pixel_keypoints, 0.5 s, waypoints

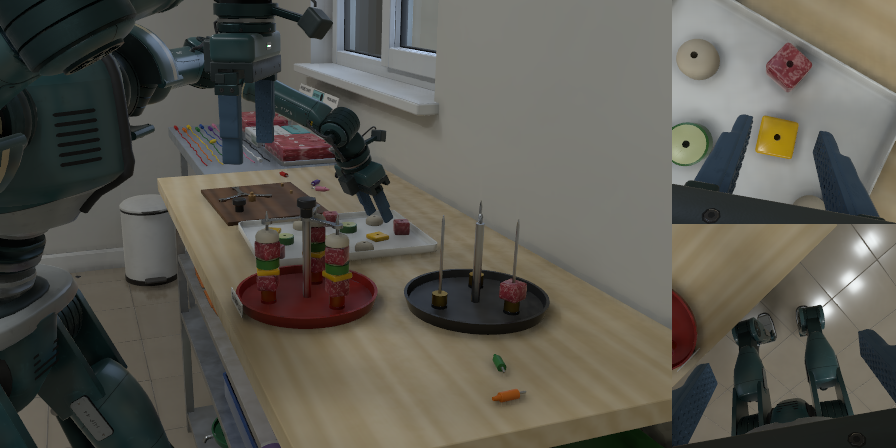R -97 -93 851, -1 95 30, -19 29 -94, 110. L 86 -25 1541, 38 77 52, 56 26 -79, 48. Base. Camera 499, 0 -95 -30

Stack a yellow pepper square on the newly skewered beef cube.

R410214500 L519441510550517509531504509 B500500500
